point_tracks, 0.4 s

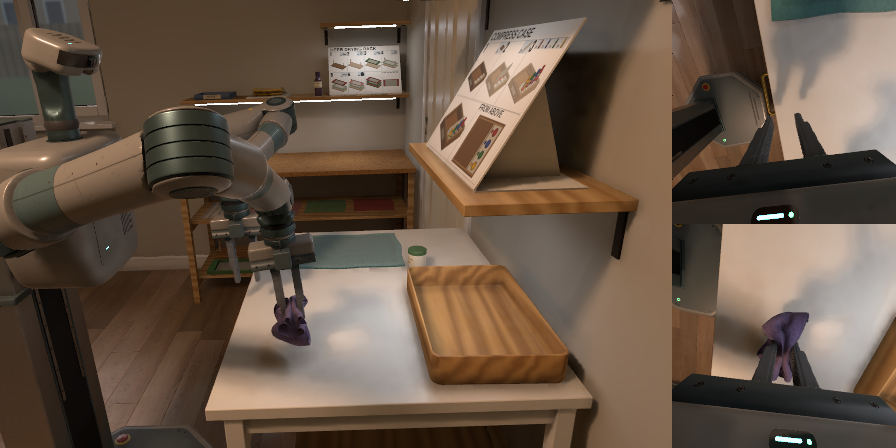R -90 189 1012, 13 94 33, 98 -16 7, 23. L -227 135 1231, 9 94 33, 100 -9 -3, 40. Base. Camera 594, -3 -94 -33
0: (282.9, 260.9, 0.972)
1: (282.0, 314.3, 1.010)
2: (302.4, 310.8, 1.013)
10: (239.2, 231.8, 1.192)
11: (258.2, 274.4, 1.230)
12: (235.1, 276.3, 1.232)
base: (0.000, 0.000, 0.000)

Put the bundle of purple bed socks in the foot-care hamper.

0: (283.0, 259.8, 0.972)
1: (282.9, 313.2, 1.010)
2: (302.0, 309.8, 1.013)
10: (239.4, 231.8, 1.192)
11: (258.3, 274.5, 1.230)
12: (235.3, 276.4, 1.232)
